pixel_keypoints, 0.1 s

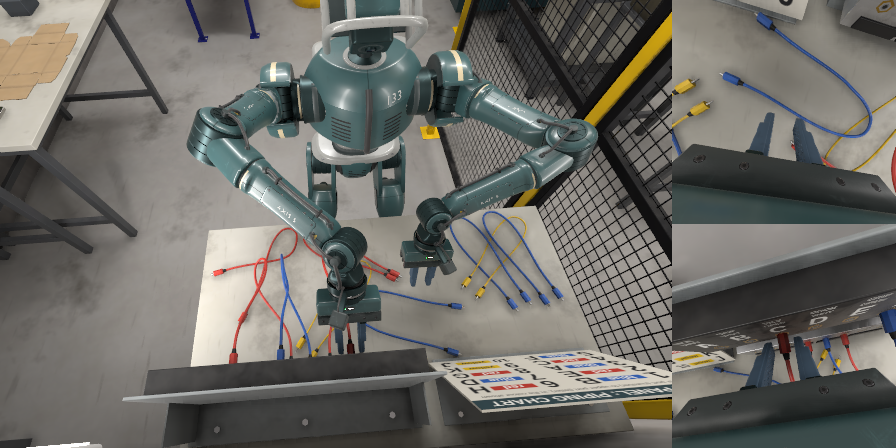R 29 231 633, 7 91 42, -100 8 -1, 28. L 214 142 839, 3 77 64, -100 6 -3, 28. Base. Camera 887, -2 -49 -87

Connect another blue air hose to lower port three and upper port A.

R511602499527676500499680500 L590532499574583500592581499 B500500500
